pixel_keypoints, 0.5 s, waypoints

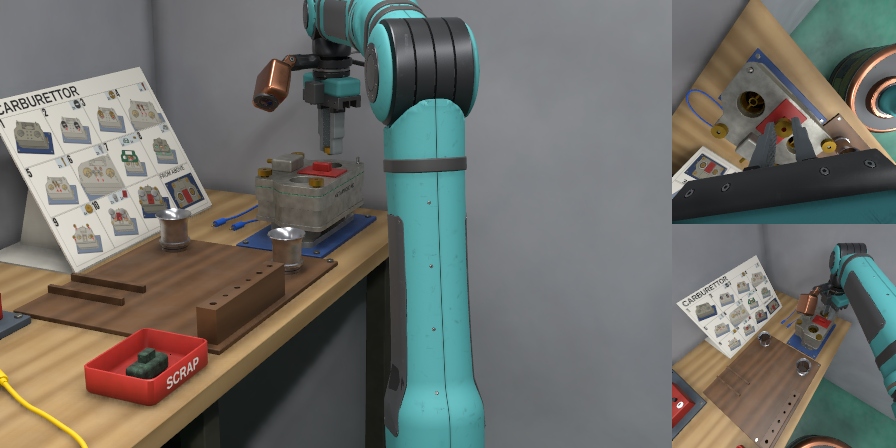R -9 -136 1722, -1 96 29, 56 25 -79, 22. Camera 539, 0 -95 -30

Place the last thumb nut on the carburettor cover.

R521283541517381535526384547
